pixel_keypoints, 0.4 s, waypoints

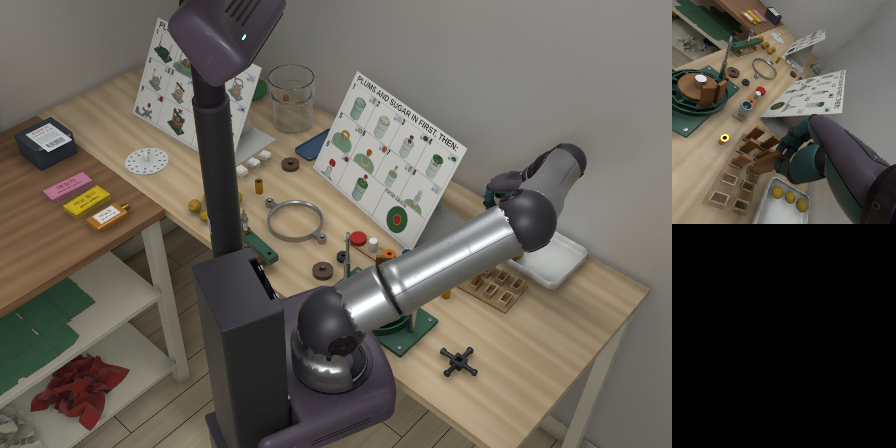R 362 -17 1732, 0 73 68, -73 -47 50, 6, tips 14 36 125, 21 58 125, 3 57 124, -10 40 66, -22 39 59. Base. Camera 1391, 1 -73 -68

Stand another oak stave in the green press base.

R586421483585490483579482482t500507498i500498499m500496498r500500500l500500500 B500500500
